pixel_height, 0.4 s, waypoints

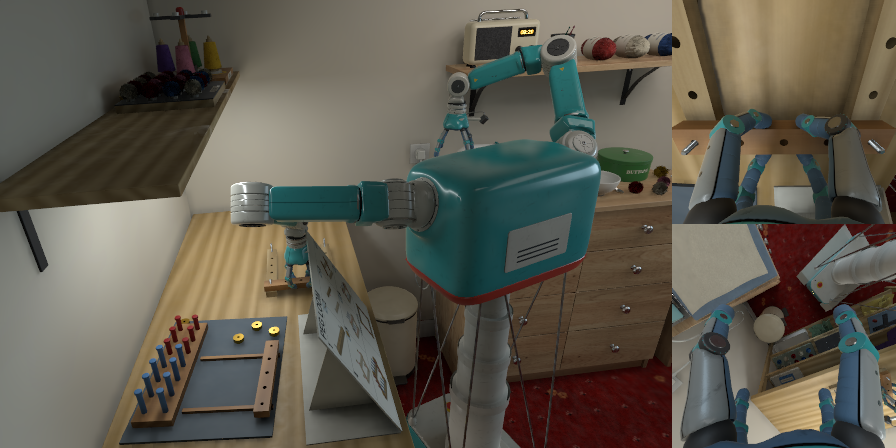R 374 483 1512, 0 100 0, -90 0 -43, 126, tips 0 -73 123, 72 0 123, 0 72 123, -72 0 123. L -141 760 1176, 1 100 1, 62 -1 79, 41, tips 0 26 123, 27 0 122, 0 -29 122, -29 0 122. Base. Camera 792, -2 44 90, 100 5 0

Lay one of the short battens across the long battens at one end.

R453149310 L300279035500500500507t500504500i504500500m500496500r496500500 B500500500
